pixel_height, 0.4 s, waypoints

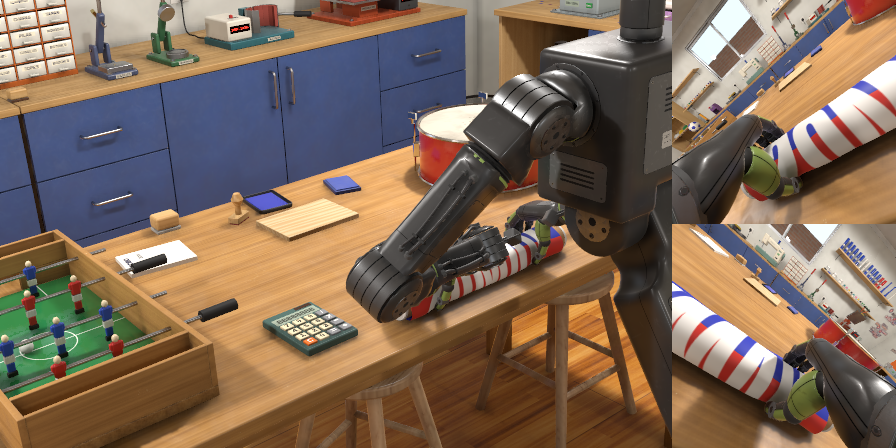R 332 817 1768, -21 94 26, -59 -33 74, 55, tips 17 10 125, 21 79 125, 4 79 125, -13 80 122, -27 77 109. L 118 821 1600, -22 94 26, 59 34 -73, 55, tips 16 -11 125, 21 -80 126, 4 -81 126, -12 -82 122, -27 -82 109. Base. Camera 851, -2 39 92, 100 6 0

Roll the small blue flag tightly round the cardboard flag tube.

R522248032496501497502t498501500i500504500m500504500r500505500l499509501 L425293027496499498502t499501500i500497500m500497500r499497500l500496501 B500500500
